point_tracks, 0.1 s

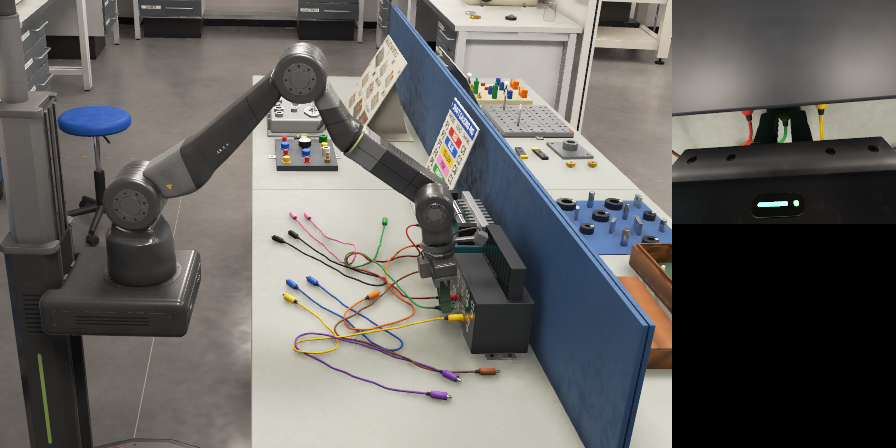R 227 167 1797, 15 90 42, 8 41 -91, 13. Base. Camera 1786, 3 -91 -41
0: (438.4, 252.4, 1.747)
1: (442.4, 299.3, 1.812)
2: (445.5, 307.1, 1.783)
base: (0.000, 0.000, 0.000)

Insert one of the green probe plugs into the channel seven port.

0: (441.1, 252.0, 1.747)
1: (445.7, 300.4, 1.806)
2: (447.7, 305.1, 1.788)
